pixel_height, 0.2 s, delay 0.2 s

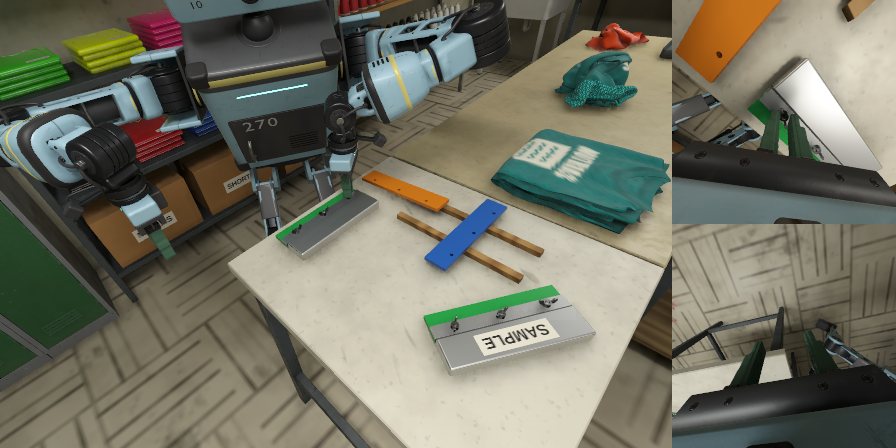R -394 444 475, 0 100 -1, -68 1 73, 55. L -25 521 703, 0 100 -1, -19 -1 -98, 13. Base. Camera 566, -7 67 74, 99 11 0

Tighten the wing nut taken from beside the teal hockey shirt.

R160244122 L347190044500513500488 B500500500
